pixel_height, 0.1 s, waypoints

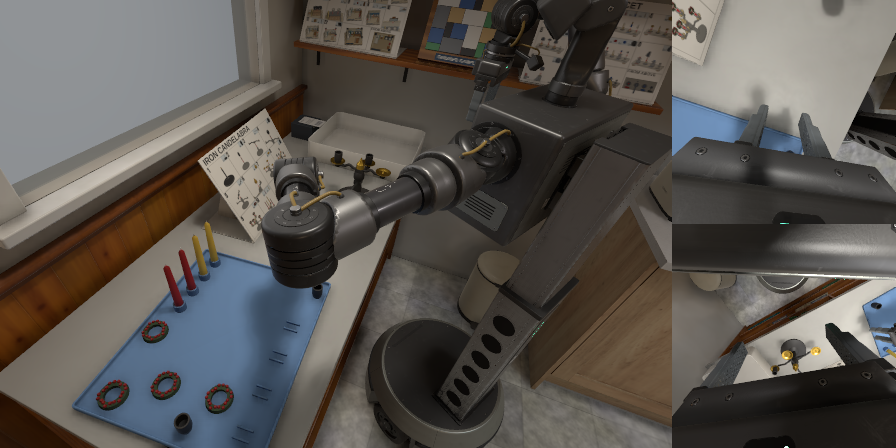R 388 304 844, 0 100 0, -61 0 -79, 110. L -26 632 698, 6 91 40, 99 0 -15, 44. Base. Camera 766, 5 64 77, 100 -8 0

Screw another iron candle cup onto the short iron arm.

R479109462500501499500 L315267096505506499500 B500500500
